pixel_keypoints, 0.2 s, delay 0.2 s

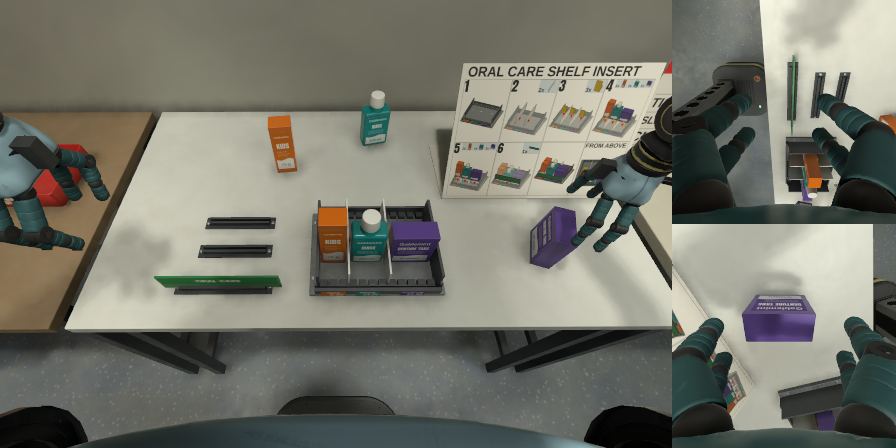R 464 -17 586, -1 55 84, -32 79 -52, 108, tips 19 -62 131, 19 62 132, -19 62 132, -19 -62 131. L -330 -11 397, 0 55 84, 1 -84 55, 57, tips 19 37 131, 19 -37 131, -19 -37 131, -19 37 131. Base. Head 0 57. Camera 1482, 0 -54 -84

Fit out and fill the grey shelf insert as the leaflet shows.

R799432535746458525751533535i500500500m500500500r500500500 L151378501250452498224523504t500500500i500500500m500501500r500500500 B500500500
